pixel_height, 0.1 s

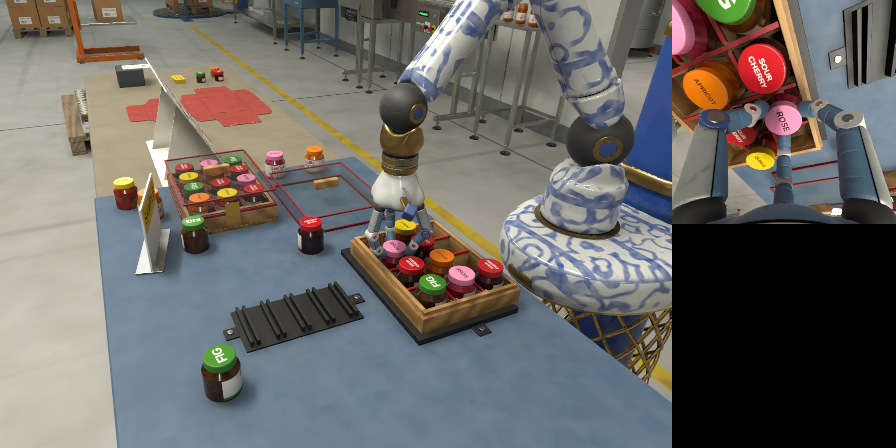R 113 474 755, 2 100 -1, -91 2 42, 37, tips 0 -27 146, 23 13 146, -23 13 146. Base. Camera 545, 1 49 87, 100 -2 0

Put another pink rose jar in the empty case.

R393242077500500500502t500499500i501501500m499501500 B500500500
